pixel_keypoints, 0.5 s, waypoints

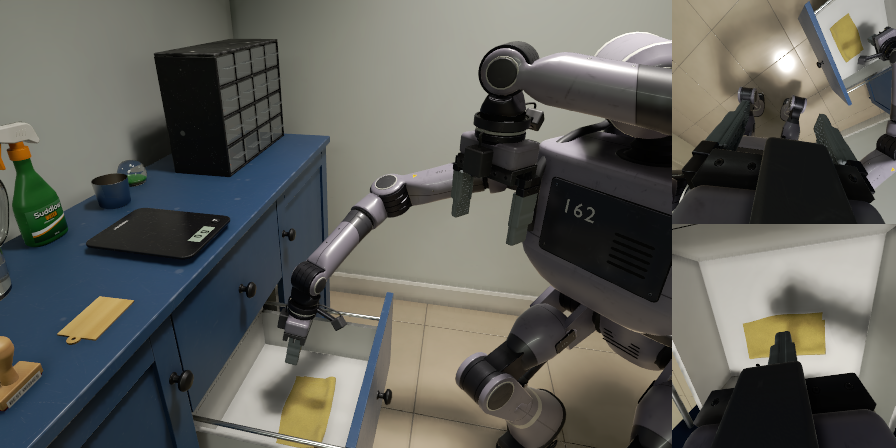R -101 308 1046, -21 91 35, 14 -32 94, 0. L 218 -5 655, 2 89 45, -51 -38 77, 94. Camera 1210, -2 -89 -45

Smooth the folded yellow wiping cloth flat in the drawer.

R470675536452733543453724542 L661372500
